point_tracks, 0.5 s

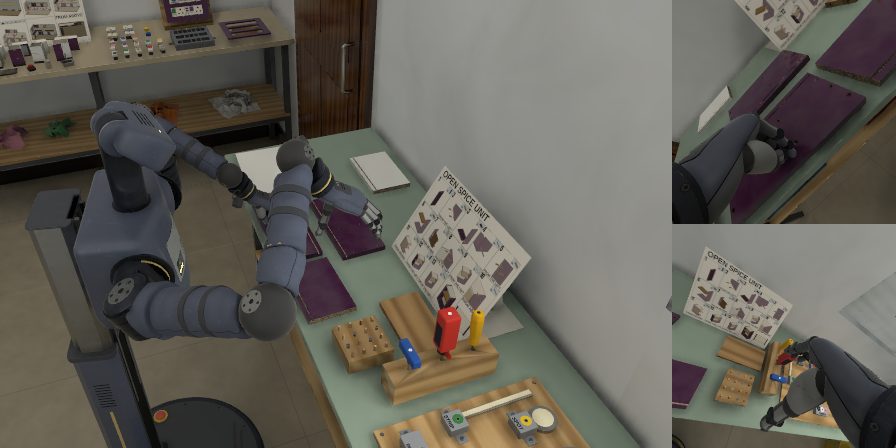R 24 10 1295, -1 78 63, 99 -9 12, 96, tips 15 -12 123, 21 106 124, 4 106 125, -13 107 122, -28 104 102. L -206 12 1894, -1 78 63, -99 8 -12, 0, tips 16 -54 121, 25 -46 123, 4 -45 119, -10 -42 60, -21 -40 54. Base. Camera 2086, 1 -78 -63
0: (347.3, 181.4, 1.220)
1: (319.1, 230.2, 1.289)
2: (372.9, 225.4, 1.302)
3: (0.015, -0.012, 0.123)
4: (0.021, 0.106, 0.124)
5: (0.004, 0.106, 0.125)
6: (-0.013, 0.107, 0.122)
7: (-0.028, 0.104, 0.102)
10: (266.6, 195.7, 1.819)
11: (265.6, 227.1, 1.893)
12: (272.1, 226.6, 1.895)
13: (0.016, -0.054, 0.121)
14: (0.025, -0.046, 0.123)
15: (0.004, -0.045, 0.119)
16: (-0.010, -0.042, 0.060)
17: (-0.021, -0.040, 0.054)
base: (0.000, 0.000, 0.000)

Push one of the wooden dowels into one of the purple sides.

0: (347.5, 181.1, 1.221)
1: (319.3, 229.9, 1.289)
2: (373.1, 225.1, 1.303)
10: (265.6, 185.3, 1.796)
11: (264.5, 217.6, 1.869)
12: (271.2, 217.0, 1.872)
13: (0.012, -0.041, 0.125)
14: (0.028, -0.050, 0.125)
15: (0.004, -0.052, 0.123)
16: (-0.010, -0.041, 0.060)
